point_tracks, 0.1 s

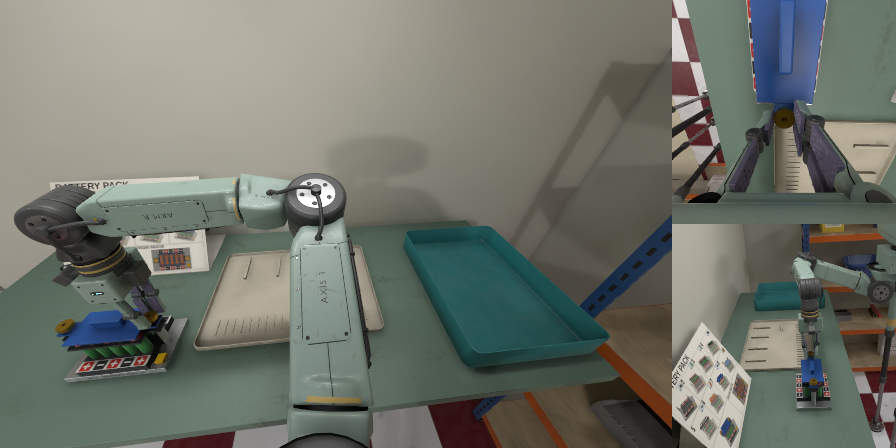R -393 187 476, 0 82 58, -13 -57 81, 24. Base. Camera 559, 0 -81 -58
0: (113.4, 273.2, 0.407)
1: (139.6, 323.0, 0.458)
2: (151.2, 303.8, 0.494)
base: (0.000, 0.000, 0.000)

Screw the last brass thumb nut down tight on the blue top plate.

0: (113.5, 273.3, 0.407)
1: (140.7, 317.2, 0.468)
2: (150.5, 309.0, 0.484)
